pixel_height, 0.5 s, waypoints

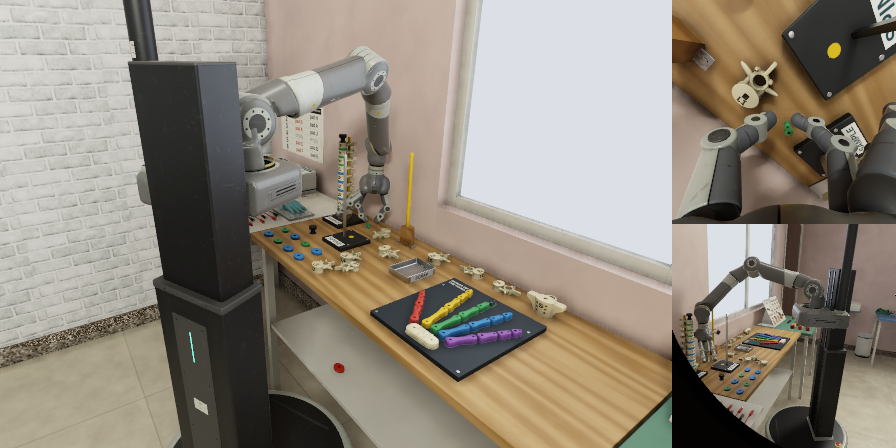R 136 581 1524, -6 100 0, -99 -6 14, 19, tips 0 -22 176, 30 124 157, 0 20 178, -30 125 157. Base. Camera 644, 0 37 93, 100 0 0

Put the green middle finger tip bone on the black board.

R368217042501469501499t500500500i500500500m500500500r500500500 B500500500
